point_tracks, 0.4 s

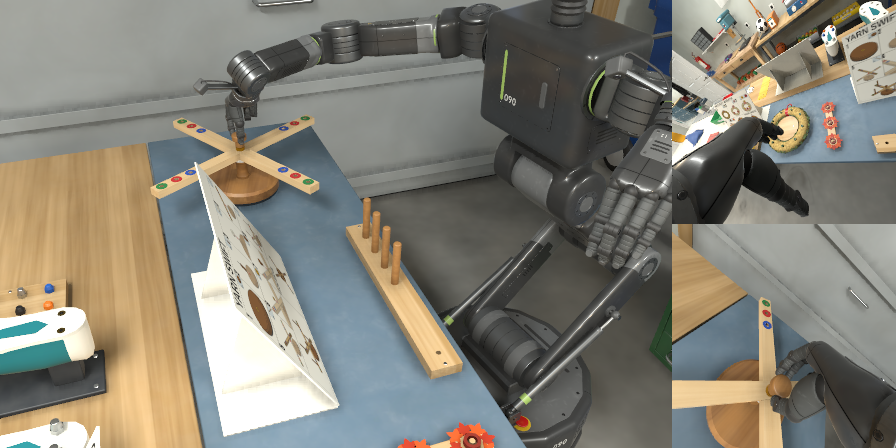R -236 -215 1520, -1 82 58, -33 -55 77, 28, tips 14 24 124, 25 66 126, 6 68 125, -10 43 56, -22 41 51. L 360 8 803, -1 82 58, 70 -41 59, 96, tips 15 12 123, 21 -106 124, 4 -106 125, -13 -107 122, -28 -104 102. Base. Camera 852, 0 -82 -58
0: (233.3, 87.0, 1.451)
1: (239.5, 138.2, 1.502)
2: (235.2, 129.5, 1.539)
3: (0.014, 0.024, 0.124)
4: (0.025, 0.066, 0.126)
5: (0.006, 0.068, 0.125)
6: (-0.010, 0.043, 0.056)
7: (-0.022, 0.041, 0.051)
10: (644.9, 145.6, 0.734)
11: (636.7, 211.2, 0.837)
12: (596.7, 248.8, 0.769)
13: (0.015, 0.012, 0.123)
14: (0.021, -0.106, 0.124)
15: (0.004, -0.106, 0.125)
16: (-0.013, -0.107, 0.122)
17: (-0.028, -0.104, 0.102)
base: (0.000, 0.000, 0.000)

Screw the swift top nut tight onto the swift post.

0: (233.2, 87.5, 1.451)
1: (244.4, 137.9, 1.505)
2: (231.1, 130.8, 1.535)
3: (0.015, 0.023, 0.124)
4: (0.024, 0.069, 0.126)
5: (0.006, 0.070, 0.125)
6: (-0.010, 0.042, 0.056)
7: (-0.021, 0.041, 0.051)
10: (644.8, 145.8, 0.734)
11: (636.6, 211.4, 0.837)
12: (596.6, 249.0, 0.769)
